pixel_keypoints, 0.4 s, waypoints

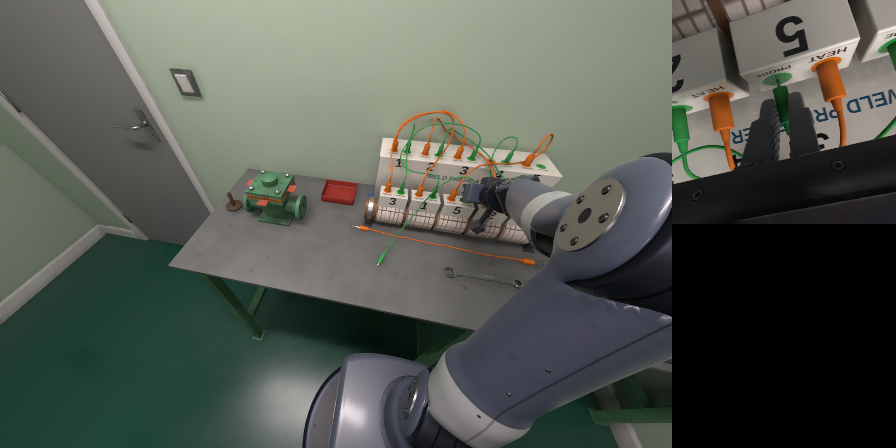R 398 -85 662, 15 -14 98, -98 -16 12, 11. Base. Head 12 48. Camera 1453, 0 -67 -74

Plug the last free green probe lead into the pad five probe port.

R649466530632466526625464524 B500500500
